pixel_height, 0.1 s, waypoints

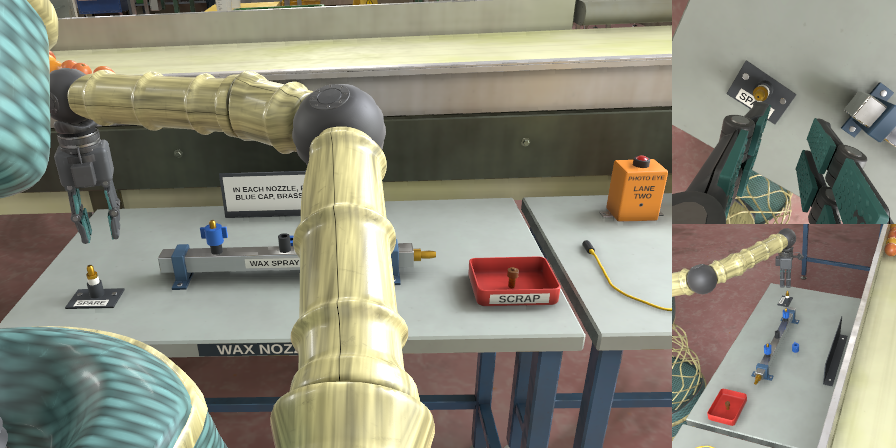R -436 477 948, -1 100 -2, 96 1 27, 36. Camera 623, -2 46 89, 100 5 0

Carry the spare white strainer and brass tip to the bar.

R084249098500485501500
